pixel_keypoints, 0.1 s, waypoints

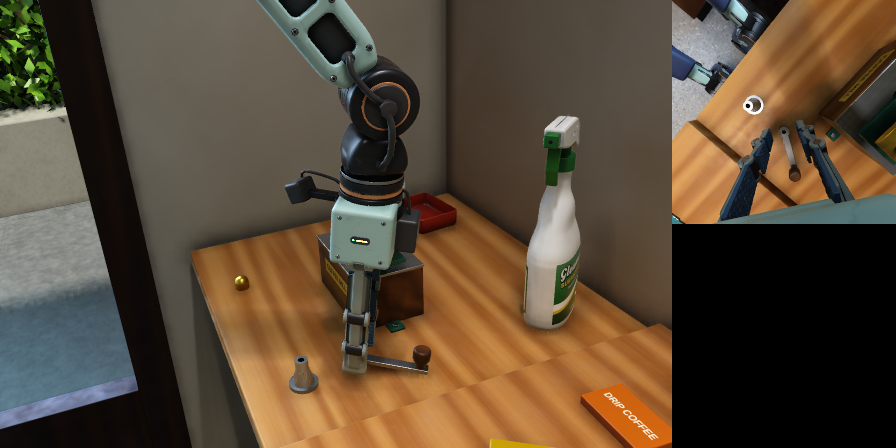R 27 132 726, -4 89 45, 22 -43 88, 42. Base. Camera 466, -7 -90 -43

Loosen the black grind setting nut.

R529506486516674486527627487 B500500500
